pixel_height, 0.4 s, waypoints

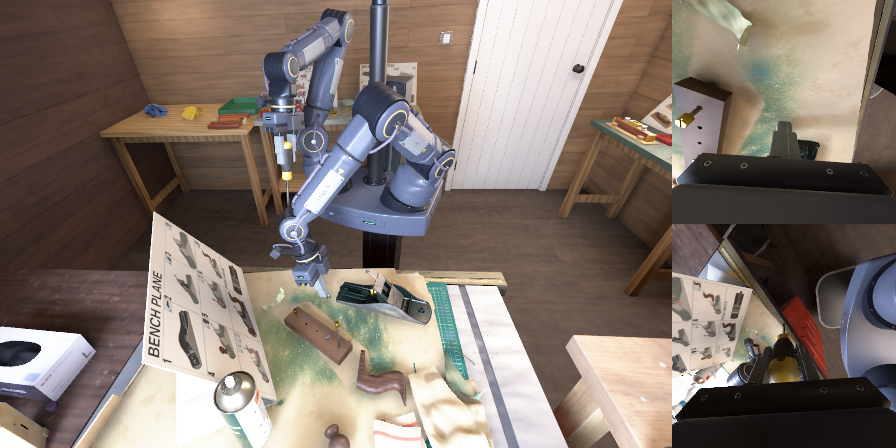R -153 353 789, -5 97 -25, 55 23 80, 32. L -66 644 565, 24 97 -9, 35 0 94, 0. Base. Camera 670, -3 59 80, 100 5 0

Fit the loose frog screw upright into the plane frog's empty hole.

R285157317500500500468 L325291028500500500500
